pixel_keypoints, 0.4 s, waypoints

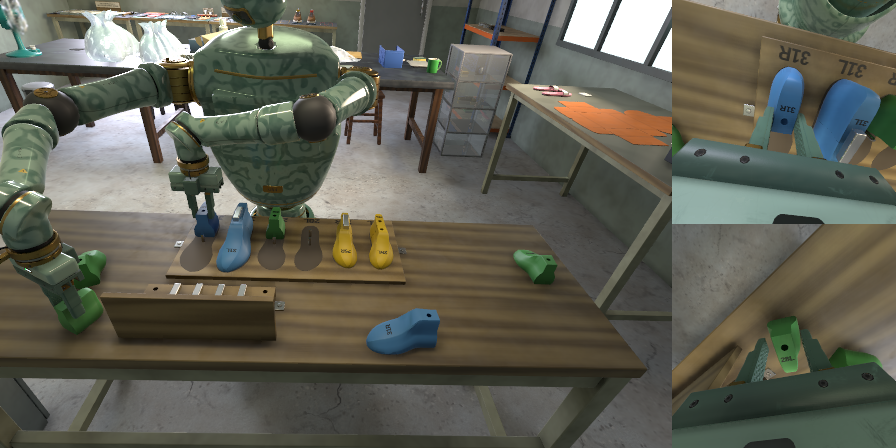R -502 151 673, -5 82 57, -90 -28 33, 46. L -335 -28 912, -5 82 57, 100 5 2, 29. Base. Camera 590, 5 -82 -57

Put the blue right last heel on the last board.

R206545501237623511228616491 L359418500380483500355481500 B500499500
